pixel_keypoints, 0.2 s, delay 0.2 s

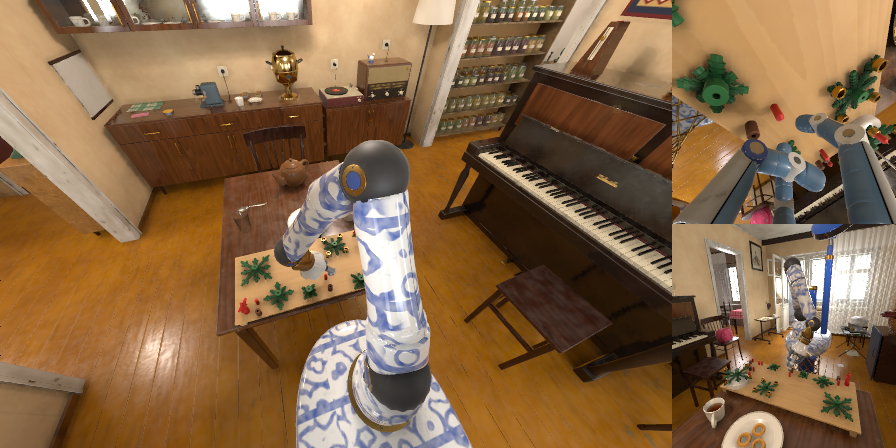R -44 167 778, 29 39 87, 62 -77 14, 34, tips 0 29 102, 20 11 147, -20 11 147. Base. Head -18 47. Camera 778, 0 -68 -73

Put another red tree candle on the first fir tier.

R474561513483580512490566510t500500500i500500500m500500500 B500500500
